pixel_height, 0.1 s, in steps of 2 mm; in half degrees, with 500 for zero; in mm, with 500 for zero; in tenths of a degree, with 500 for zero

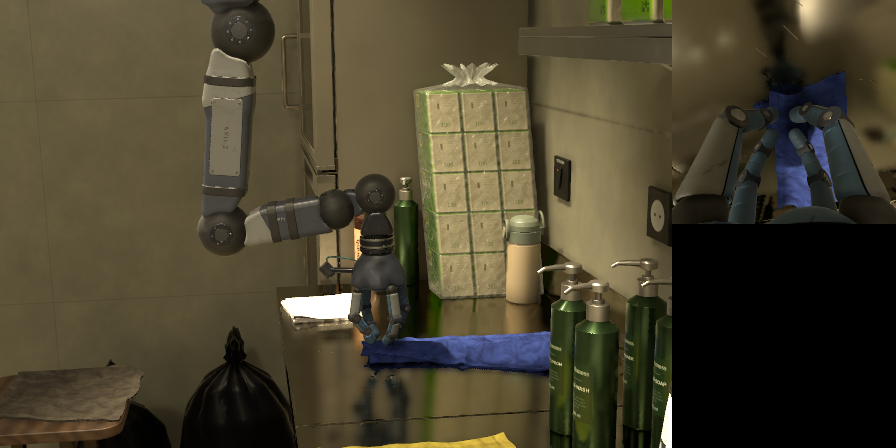R 66 524 1620, 3 100 0, 87 -2 49, 24, tips 0 -20 147, 20 0 147, 0 20 147, -20 0 147. Base. Camera 1369, 0 20 98, 100 3 0

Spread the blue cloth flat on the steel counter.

R374337418500501502501t500500500i501500500m500501500r500500500 B500500500
